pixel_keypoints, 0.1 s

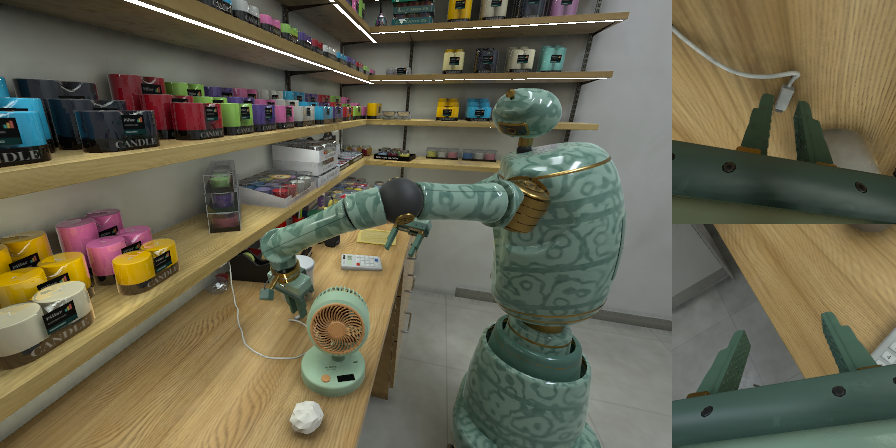R 195 77 1004, -48 80 -35, -79 -22 58, 70. L -98 225 853, 16 85 51, -77 -21 60, 22. Camera 526, 1 -94 -34

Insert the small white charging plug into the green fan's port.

R577489500 L452580505456628505469636506
